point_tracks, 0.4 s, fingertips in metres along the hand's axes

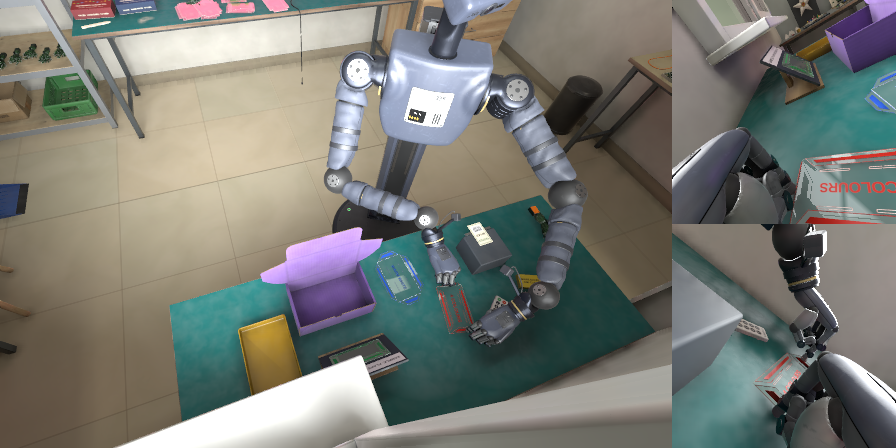R 355 183 1092, 12 77 62, 41 54 -74, 0, tips 21 44 80, 17 49 125, 6 44 74, -10 41 66, -22 39 60. L 392 311 999, -35 52 78, 77 -31 56, 0, tips 22 -44 80, 17 -48 124, 6 -44 74, -10 -40 66, -22 -39 60. Base. Camera 1784, 6 -54 -84
0: (449.3, 253.4, 1.017)
1: (443.9, 278.2, 1.099)
2: (448.0, 282.3, 1.084)
3 thumb: (0.021, 0.044, 0.080)
4 index: (0.017, 0.049, 0.125)
5 middle: (0.006, 0.044, 0.074)
6 ring: (-0.010, 0.041, 0.066)
7 little: (-0.022, 0.039, 0.060)
10: (498.4, 316.4, 0.906)
11: (470.6, 327.6, 1.004)
12: (466.9, 330.9, 0.993)
13 thumb: (0.022, -0.044, 0.080)
14 index: (0.017, -0.048, 0.124)
15 middle: (0.006, -0.044, 0.074)
16 ring: (-0.010, -0.040, 0.066)
17 little: (-0.022, -0.039, 0.060)
base: (0.000, 0.000, 0.000)

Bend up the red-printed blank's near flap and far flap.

0: (448.2, 256.3, 1.025)
1: (442.3, 280.3, 1.108)
2: (446.3, 284.5, 1.094)
4 index: (0.016, 0.057, 0.127)
5 middle: (0.006, 0.043, 0.075)
7 little: (-0.023, 0.039, 0.059)
10: (499.3, 318.2, 0.922)
11: (469.5, 330.3, 1.015)
12: (466.2, 333.5, 1.003)
13 thumb: (0.022, -0.044, 0.081)
14 index: (0.017, -0.048, 0.125)
16 ring: (-0.010, -0.041, 0.067)
17 little: (-0.023, -0.039, 0.059)
